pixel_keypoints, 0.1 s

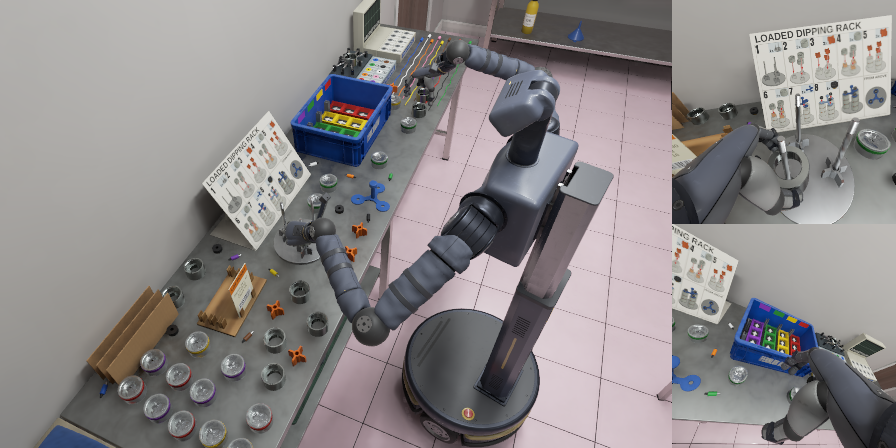R 292 -446 1735, -3 73 69, -74 -48 47, 81, tips 15 -1 124, 23 94 125, 6 94 125, -10 40 66, -22 39 59. L -106 32 1591, 15 23 96, 97 15 -19, 56, tips 16 -11 125, 24 -83 125, 6 -82 125, -10 -43 56, -22 -42 50. Base. Camera 1305, -4 -67 -74

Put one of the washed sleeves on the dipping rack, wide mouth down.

R587262500594319498569302501i500500500m500500500r500500500l500500500 L459510512476524513458519511t503467493i499518497m500516496r500500500l500500500 B500500500
